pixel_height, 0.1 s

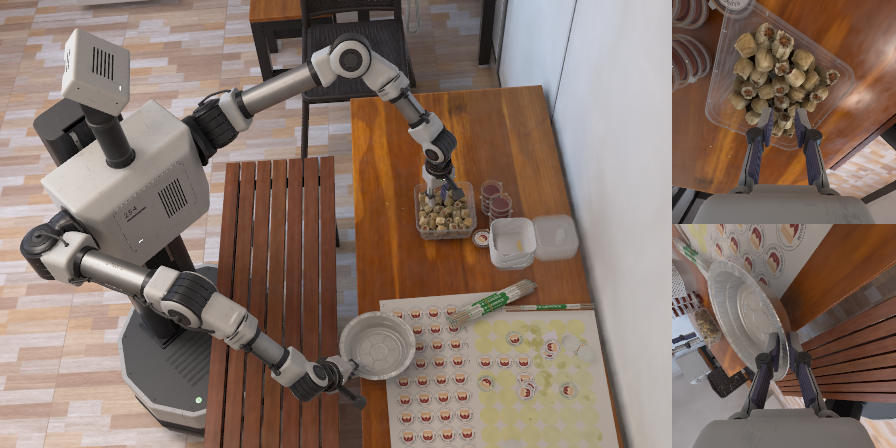R -103 1766 794, 44 77 47, -54 64 -55, 11. L 127 1740 1273, 0 100 -1, -90 0 -43, 28. Camera 1831, -7 82 57, 100 9 0

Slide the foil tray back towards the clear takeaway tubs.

R355367066500500500499 L430199124496514499500
